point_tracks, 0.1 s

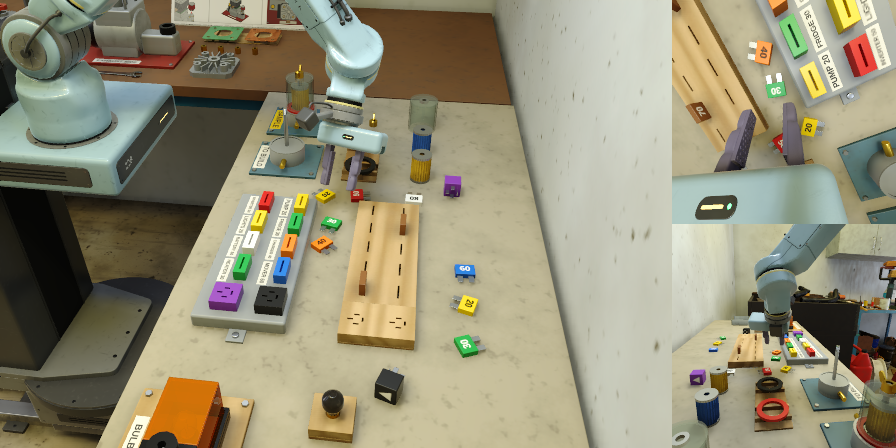R -11 -74 993, -20 97 16, -92 -24 31, 33. Camera 620, 0 -79 -61
0: (343.4, 102.2, 0.974)
1: (343.7, 180.4, 0.984)
2: (313.4, 173.2, 1.001)

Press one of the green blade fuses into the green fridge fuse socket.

0: (348.9, 109.5, 1.005)
1: (345.2, 184.5, 0.997)
2: (315.3, 177.2, 1.013)
